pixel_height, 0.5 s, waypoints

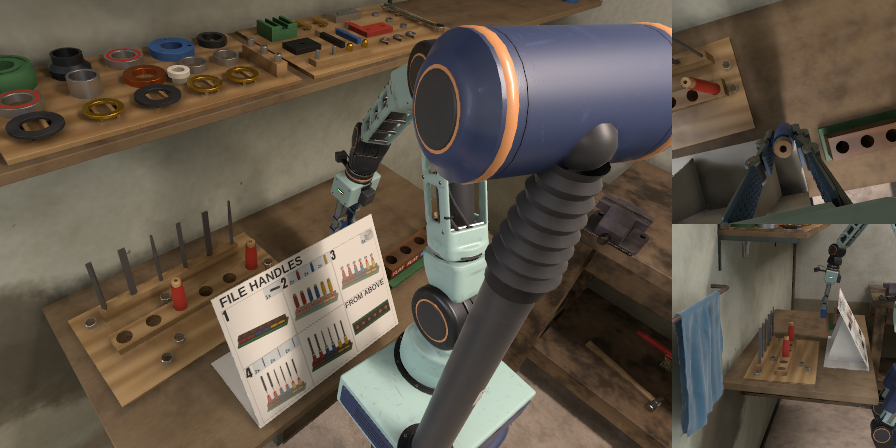R 83 765 871, -12 99 11, 73 1 69, 28. Base. Camera 942, 6 65 75, 100 -9 0

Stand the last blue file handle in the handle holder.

R405209181500500499472 B500500500
